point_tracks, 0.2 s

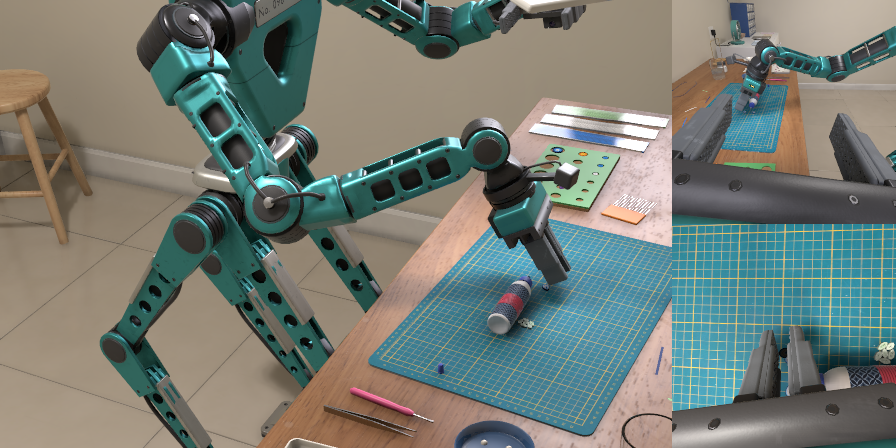R 306 63 1447, 51 82 27, -35 48 -80, 14. L 326 -331 1705, -43 53 -73, -87 -3 49, 94. Camera 830, -5 -86 -50
0: (515.0, 197.7, 1.415)
1: (557.6, 262.5, 1.461)
2: (553.2, 275.1, 1.434)
10: (554.9, -6.9, 1.793)
11: (501.4, 22.5, 1.733)
12: (568.7, 17.7, 1.677)

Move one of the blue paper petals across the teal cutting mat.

0: (512.2, 183.0, 1.441)
1: (553.7, 245.8, 1.490)
2: (551.1, 257.6, 1.464)
10: (554.8, -6.9, 1.793)
11: (501.4, 22.5, 1.733)
12: (568.7, 17.7, 1.677)
